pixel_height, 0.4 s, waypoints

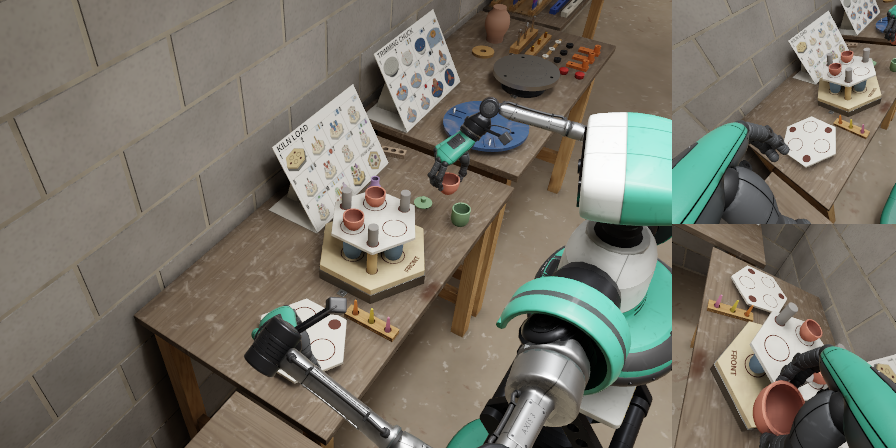R 293 1059 1290, 0 100 0, -90 0 -43, 50, tips 15 13 124, 24 77 125, 6 78 126, -10 43 56, -22 42 51. L -61 868 620, 32 94 13, 43 -2 -90, 72, tips 15 -3 124, 24 -90 125, 6 -90 125, -10 -40 66, -21 -39 60. Base. Camera 1322, -1 68 73, 100 1 0

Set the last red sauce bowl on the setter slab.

R421189267500514500485t501515498i499492499m500492498r500500500l500500500 L303346454500500500501t500500500i500501500m500501500r500500500l500500500 B500500500
